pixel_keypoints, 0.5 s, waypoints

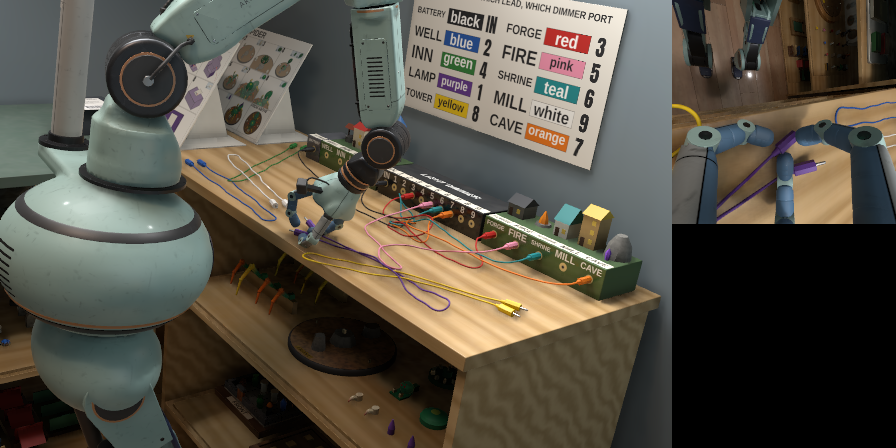R -65 19 1475, -60 63 49, 4 -59 80, 25, tips 0 -21 132, 19 11 133, -16 11 131. Base. Camera 539, 11 -93 -34

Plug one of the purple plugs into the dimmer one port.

R503453505464523507465505503t500504501i496497500m501498502 B500500500
